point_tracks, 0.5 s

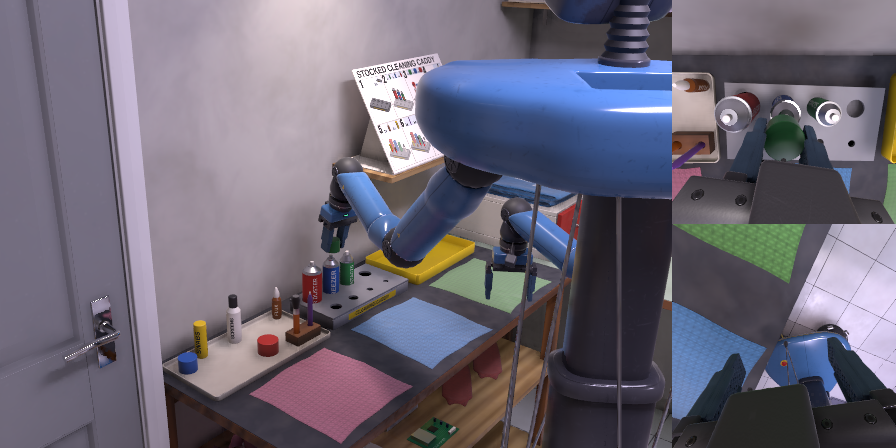R 444 180 1885, 0 93 36, 99 4 -10, 94. L -8 54 1966, -17 83 53, 77 -22 59, 39. Base. Camera 938, 0 -93 -36
0: (511.8, 250.3, 1.841)
1: (485.1, 292.1, 1.890)
2: (530.2, 294.3, 1.879)
10: (339.6, 205.4, 1.903)
11: (340.4, 240.6, 1.984)
12: (323.3, 245.8, 1.949)
base: (0.000, 0.000, 0.000)

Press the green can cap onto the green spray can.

0: (511.8, 250.2, 1.841)
1: (485.1, 292.0, 1.890)
2: (530.2, 294.2, 1.879)
10: (354.1, 205.1, 1.964)
11: (353.5, 239.5, 2.043)
12: (339.6, 243.5, 2.015)
